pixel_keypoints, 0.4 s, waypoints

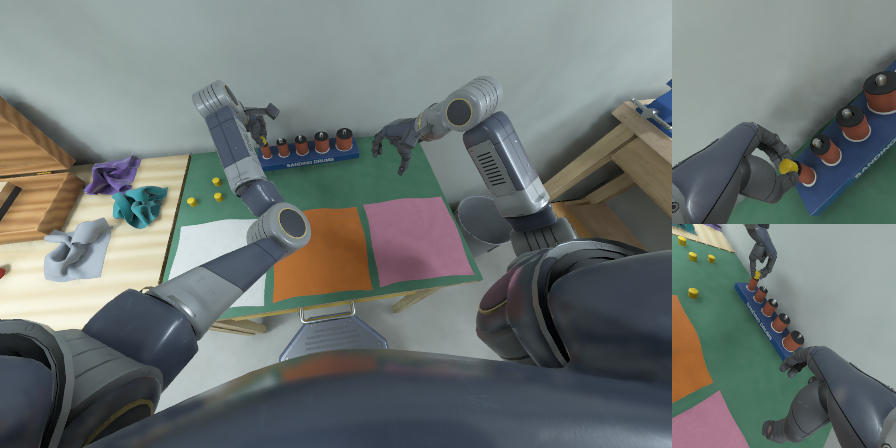R 140 -166 587, 0 49 87, -61 -69 38, 70, tips 15 4 125, 24 89 125, 6 89 125, -10 40 66, -22 39 59. L -234 -260 695, -2 43 90, 0 90 -43, 11, tips 20 -35 124, 23 -63 126, 6 -58 124, -11 -43 55, -22 -42 50. Base. Head -8 61. Camera 1395, 0 -49 -87

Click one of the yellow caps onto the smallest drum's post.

R564343500565421497539389502t500500500i500500500r500500500l500500500 L413326514425381515426374508t496466483i497525489m499514492r501500500l500500500 B500500500
